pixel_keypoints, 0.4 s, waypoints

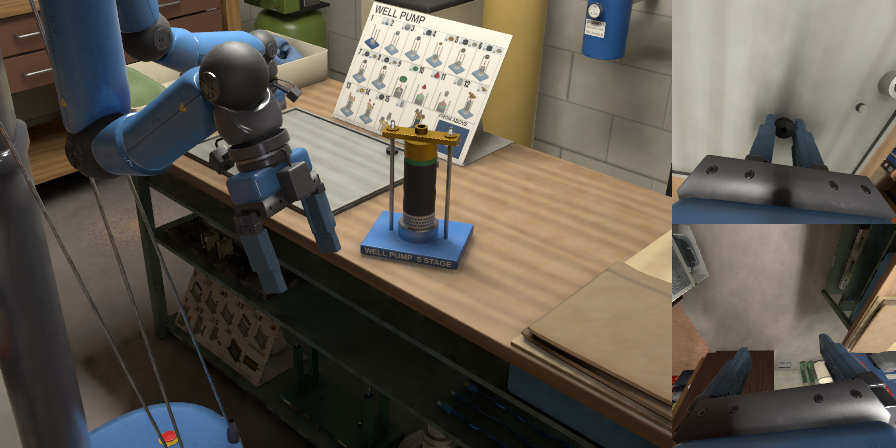R -40 43 961, 31 91 27, 58 -41 71, 94. L -161 -190 1918, 2 87 49, -68 37 -63, 26. Base. Camera 794, -2 -87 -49

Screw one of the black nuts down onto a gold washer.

R430411500 L429281485425360486438352484 B500500500
